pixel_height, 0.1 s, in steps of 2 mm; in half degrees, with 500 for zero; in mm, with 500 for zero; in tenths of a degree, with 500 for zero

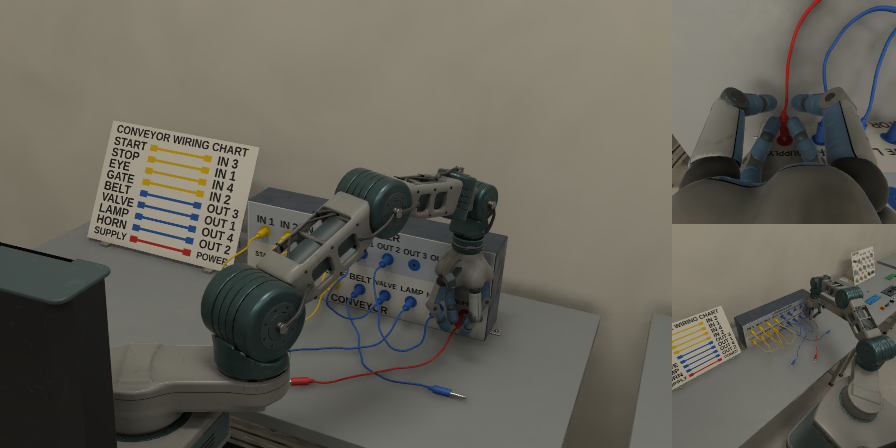R 276 763 1364, 0 100 1, -34 -1 94, 26, tips 0 -26 157, 26 0 157, 0 19 158, -19 0 159. Base. Camera 1625, 2 38 92, 100 -5 0

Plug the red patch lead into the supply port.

R457323429507500496505t500496500i504500500m500503500r497500500 B500500500
